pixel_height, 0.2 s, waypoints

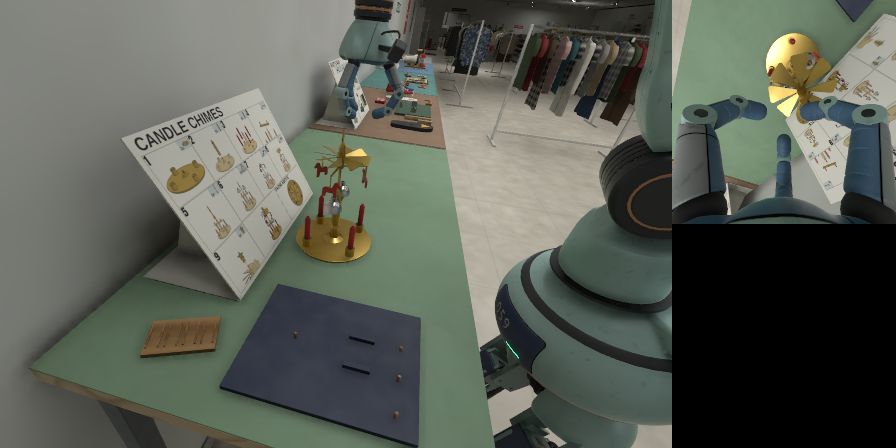R 56 147 596, -1 100 0, -99 -1 13, 41, tips 0 -29 133, 24 14 133, -25 14 133. Base. Camera 423, 4 55 84, 100 -8 0

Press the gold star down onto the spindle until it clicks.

R383106290500500499509t500497501i504503501m496502501 B500500500
